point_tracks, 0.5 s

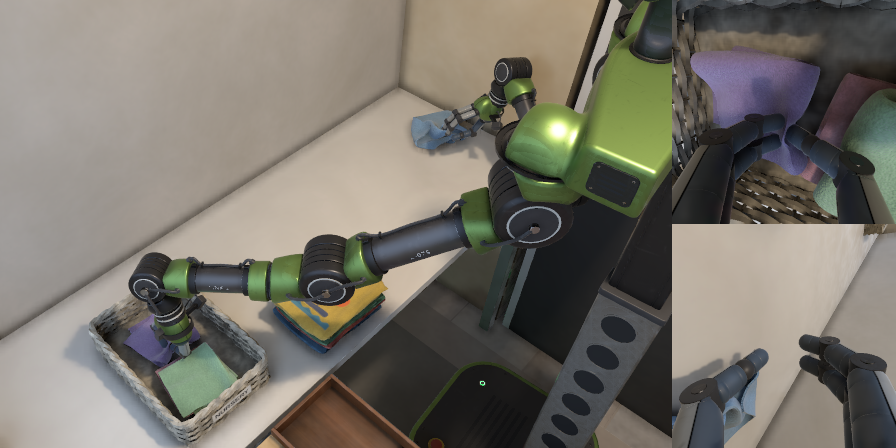R 330 -258 1795, -78 52 34, -56 -35 -75, 30, tips 0 -24 146, 12 23 147, -12 22 147. L -361 261 1391, -25 49 83, 68 70 -20, 1, tips 0 10 143, 12 -7 144, -12 -9 144. Base. Camera 2050, 1 -70 -72
0: (488.3, 106.7, 1.754)
1: (455.4, 135.6, 1.814)
2: (448.0, 127.6, 1.776)
3: (0.000, -0.024, 0.146)
4: (0.012, 0.023, 0.147)
5: (-0.012, 0.022, 0.147)
10: (172.7, 322.6, 1.291)
11: (173.4, 345.8, 1.389)
12: (167.4, 338.7, 1.393)
13: (0.000, 0.010, 0.143)
14: (0.012, -0.007, 0.144)
15: (-0.012, -0.009, 0.144)
base: (0.000, 0.000, 0.000)

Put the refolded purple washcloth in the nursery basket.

0: (488.3, 106.8, 1.754)
1: (455.4, 135.6, 1.814)
2: (448.0, 127.6, 1.776)
10: (172.6, 322.1, 1.288)
11: (173.2, 345.2, 1.386)
12: (167.5, 338.4, 1.390)
13: (0.000, 0.009, 0.143)
14: (0.012, -0.009, 0.145)
15: (-0.012, -0.009, 0.145)
